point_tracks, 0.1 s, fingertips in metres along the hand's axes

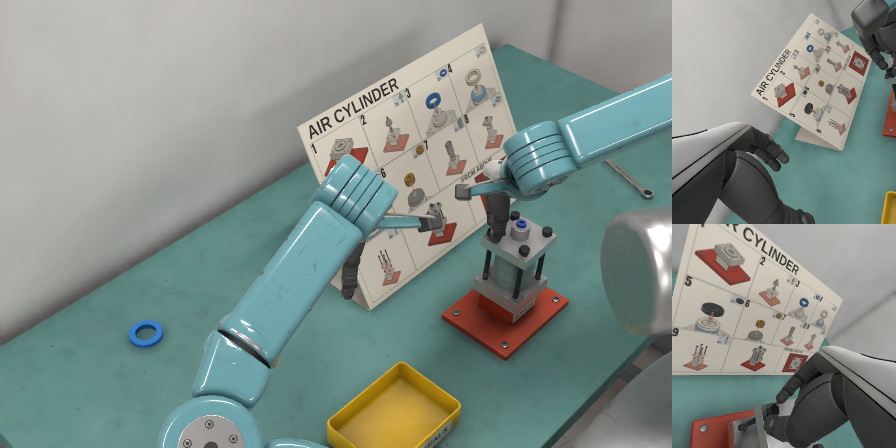R 220 3 1265, -1 76 65, 0 -65 76, 8, tips 15 30 124, 15 64 125, 6 43 71. L 4 51 1116, 0 75 66, 27 64 -72, 63, tips 15 -8 125, 21 -86 126, 4 -86 126. Base. Camera 1005, 0 -75 -66
0: (504.1, 155.4, 1.187)
1: (494.5, 231.8, 1.254)
2: (491.7, 218.4, 1.276)
3 thumb: (0.015, 0.030, 0.124)
4 index: (0.015, 0.064, 0.125)
5 middle: (0.006, 0.043, 0.071)
10: (338.7, 188.9, 1.037)
11: (347.6, 288.3, 1.086)
12: (329.2, 242.7, 1.146)
13 thumb: (0.015, -0.008, 0.125)
14 index: (0.021, -0.086, 0.126)
15 middle: (0.004, -0.086, 0.126)
base: (0.000, 0.000, 0.000)

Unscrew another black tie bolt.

0: (503.8, 156.0, 1.186)
1: (488.8, 231.0, 1.256)
2: (497.0, 219.6, 1.274)
5 middle: (0.006, 0.043, 0.073)
10: (338.7, 188.9, 1.037)
11: (347.6, 288.3, 1.086)
12: (329.2, 242.7, 1.147)
13 thumb: (0.015, -0.007, 0.125)
15 middle: (0.004, -0.085, 0.125)
